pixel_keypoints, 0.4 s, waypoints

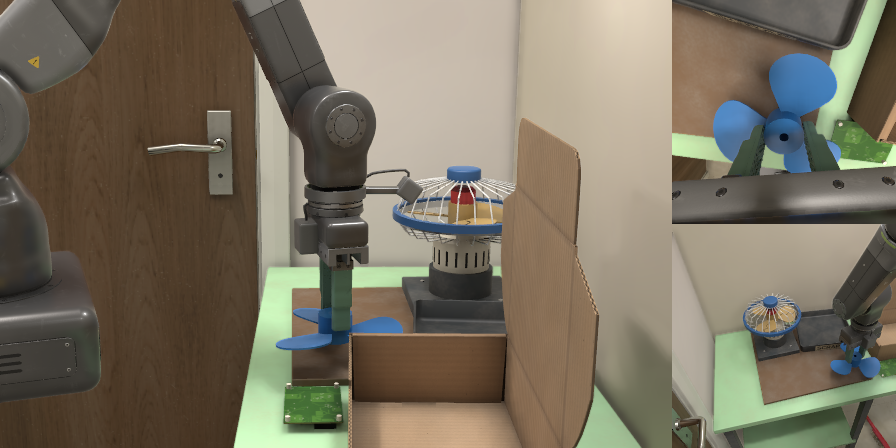R -1 104 1069, 0 97 23, 26 23 -94, 39. Camera 416, 0 -97 -23

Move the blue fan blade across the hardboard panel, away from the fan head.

R497522508496665491500674525
